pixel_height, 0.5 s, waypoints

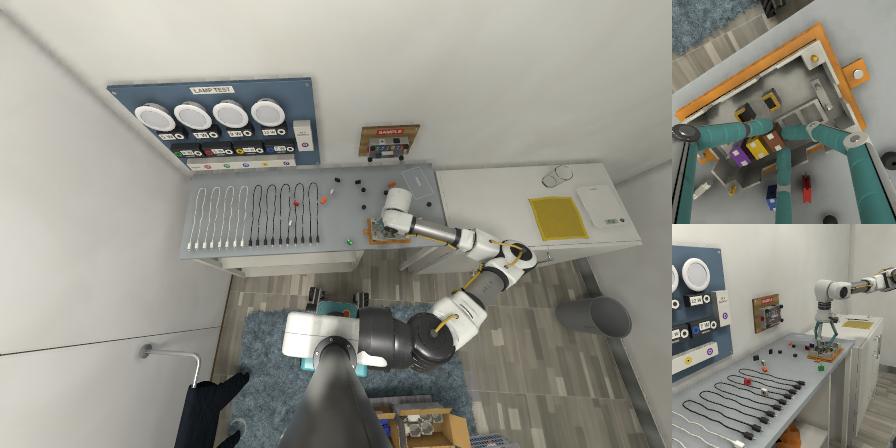R 224 1010 360, 7 99 7, -55 -2 84, 16, tips 0 -20 199, 3 2 199, -17 10 200. Base. Camera 1042, 0 94 34, 100 0 0

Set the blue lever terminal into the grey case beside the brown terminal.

R390218069500525503517t500498501i516510500m497502500 B500500500
